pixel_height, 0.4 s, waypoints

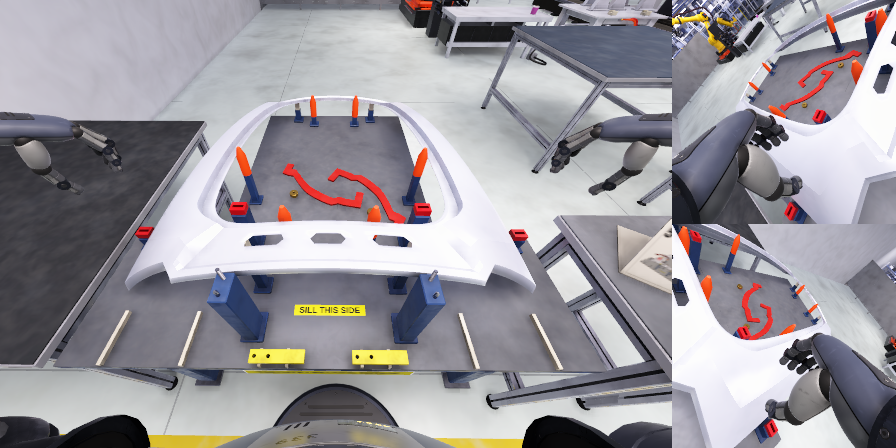R 440 286 352, -5 100 7, -57 -8 82, 52, tips 15 14 124, 21 80 125, 4 81 125, -13 81 122, -28 83 109. L -439 286 353, 5 100 7, -57 8 -81, 52, tips 15 -13 124, 21 -80 126, 4 -81 125, -12 -81 122, -27 -83 109. Base. Head 0 50. Camera 687, 0 77 64, 100 0 0

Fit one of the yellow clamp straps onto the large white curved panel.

R578176402500500500499t500500500i500500500m500500500r500500500l500501500 L093175402500500500499t500499500i500500500m500500500r500500500l500500500 B388500502
